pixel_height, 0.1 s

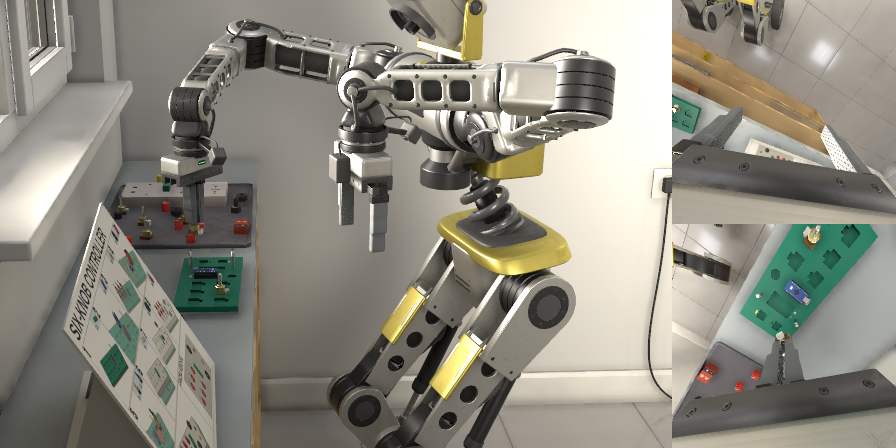R -254 601 1758, 0 100 1, -59 1 -81, 5. L 41 487 1374, 0 100 0, 34 0 -94, 110. Base. Camera 710, 0 33 94, 100 -1 0

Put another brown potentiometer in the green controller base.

R193227109499476501495 L360228223500500500500 B500500500
